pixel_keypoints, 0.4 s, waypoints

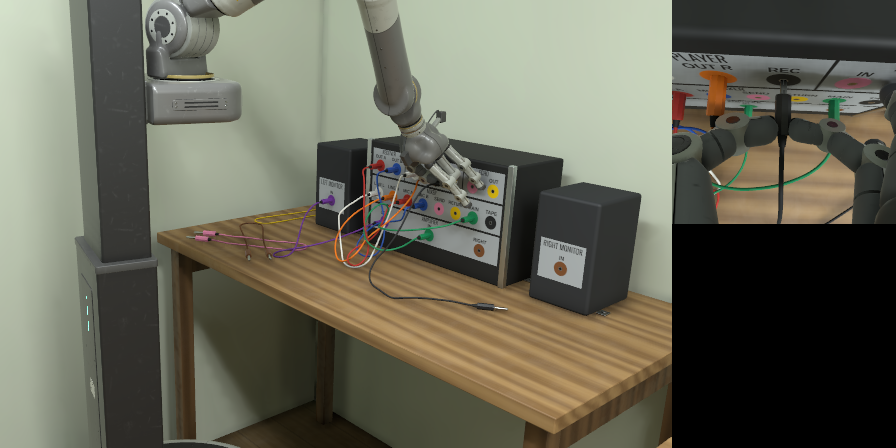R 252 -95 1780, 43 68 60, 66 22 -72, 8, tips 0 -17 157, 30 95 176, 0 13 160, -30 97 175. Camera 599, 3 -96 -27

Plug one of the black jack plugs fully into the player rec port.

R588382504601438501607440504t500519488i500501500m500470478r500498501
